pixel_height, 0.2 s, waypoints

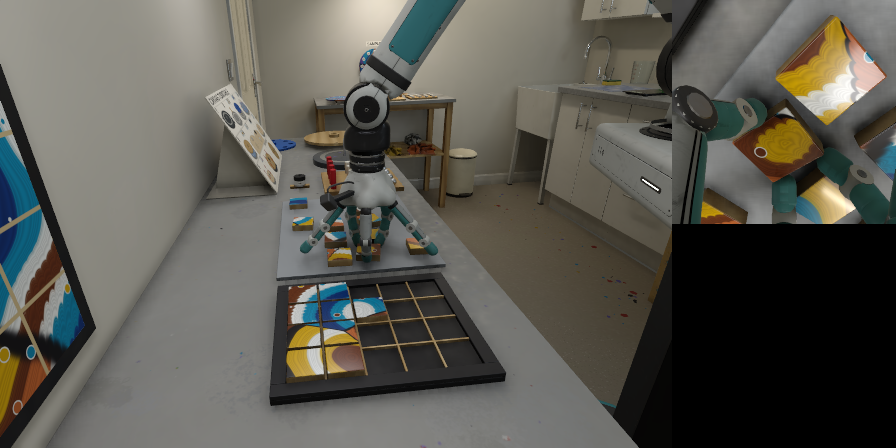R 46 338 644, 0 100 0, 12 0 99, 48, tips 0 -32 147, 110 -36 132, 19 26 147, -19 26 147, -113 -37 129. Camera 364, -2 41 91, 100 4 0

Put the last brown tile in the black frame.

R367245026500500500484t500503499i501500499m498498499r501498499l502501502
